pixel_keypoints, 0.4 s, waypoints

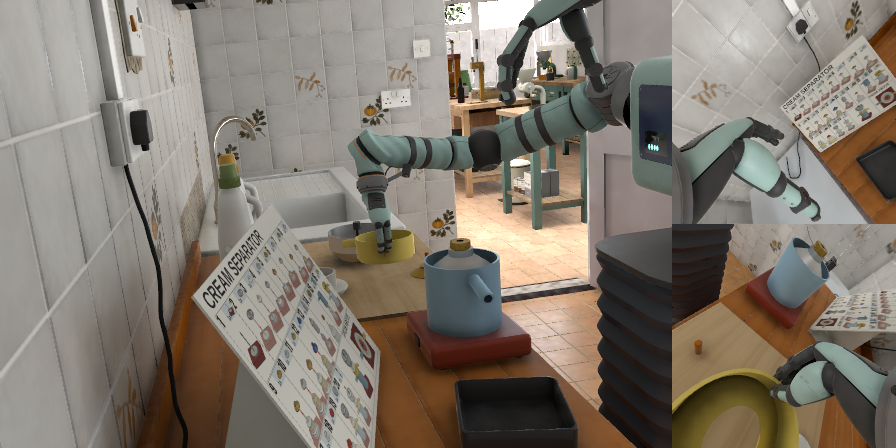R 99 46 1416, 9 88 46, 1 46 -89, 0, tips 13 33 105, 19 45 105, 5 45 105. L 223 -140 703, 10 97 24, 99 -12 9, 81, tips 13 10 103, 18 -89 104, 3 -90 105. Base. Camera 502, -10 -97 -23

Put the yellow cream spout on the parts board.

R538475546539544545541551546t501514495i499495498m499493496 L712126500 B500500500
